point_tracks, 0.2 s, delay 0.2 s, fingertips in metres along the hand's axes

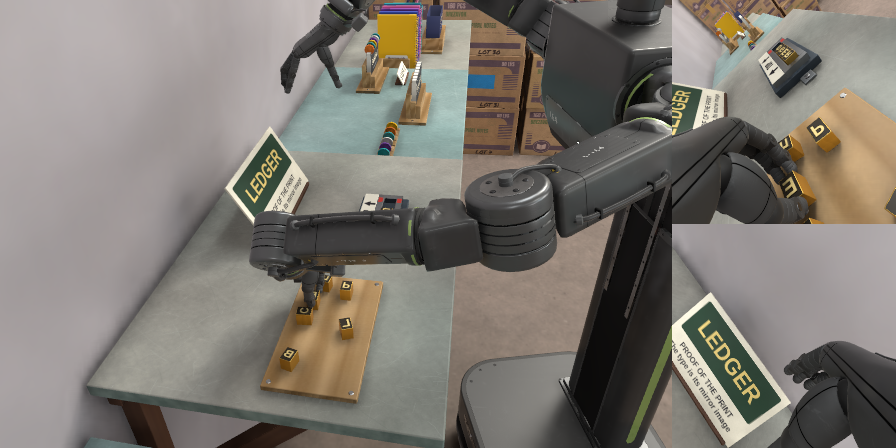R -45 -271 1090, 6 82 57, -100 9 -3, 81, tips 13 -10 103, 18 89 104, 3 90 105, -11 90 102, -24 88 86. L -37 114 905, 6 82 57, -17 57 -80, 19, tips 13 -23 104, 20 -55 105, 5 -55 105, -8 -34 52, -18 -33 47. Base. Camera 639, -5 -82 -57
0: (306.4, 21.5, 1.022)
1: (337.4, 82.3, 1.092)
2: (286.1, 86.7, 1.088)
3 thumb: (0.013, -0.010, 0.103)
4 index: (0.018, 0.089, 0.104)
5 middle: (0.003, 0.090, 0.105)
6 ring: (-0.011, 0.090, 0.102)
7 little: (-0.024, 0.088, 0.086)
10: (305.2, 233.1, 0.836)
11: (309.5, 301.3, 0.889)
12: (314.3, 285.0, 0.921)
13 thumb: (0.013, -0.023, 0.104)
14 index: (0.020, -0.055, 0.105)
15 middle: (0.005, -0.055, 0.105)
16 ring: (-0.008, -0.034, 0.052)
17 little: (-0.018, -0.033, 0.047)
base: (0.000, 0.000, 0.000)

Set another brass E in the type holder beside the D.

0: (306.6, 21.4, 1.022)
1: (337.4, 82.3, 1.092)
2: (286.1, 86.6, 1.088)
10: (305.3, 230.0, 0.834)
11: (310.5, 295.6, 0.892)
12: (313.5, 285.3, 0.912)
13 thumb: (0.015, -0.036, 0.101)
14 index: (0.019, -0.048, 0.103)
15 middle: (0.005, -0.049, 0.102)
16 ring: (-0.009, -0.035, 0.047)
17 little: (-0.018, -0.036, 0.043)
